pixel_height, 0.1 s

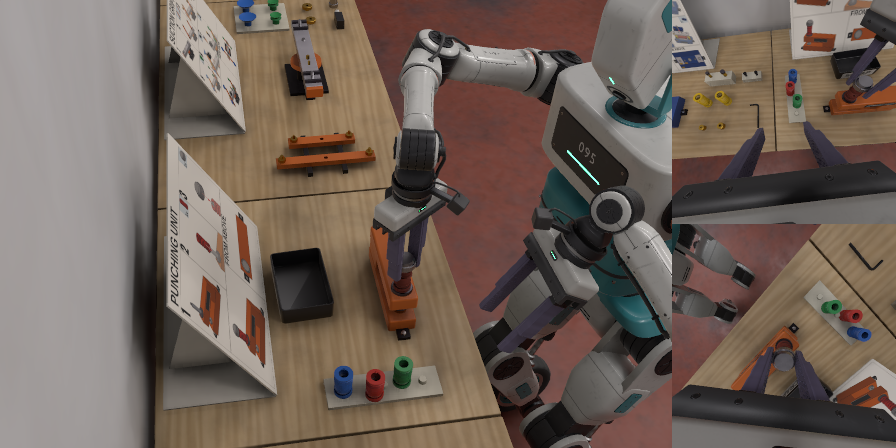R 134 1000 944, 0 100 0, -72 0 -69, 39. L 267 951 775, -52 85 -11, -21 0 98, 72. Base. Camera 1146, 1 69 72, 100 -1 0

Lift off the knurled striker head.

R403264147500443500490 L498323195 B500500500
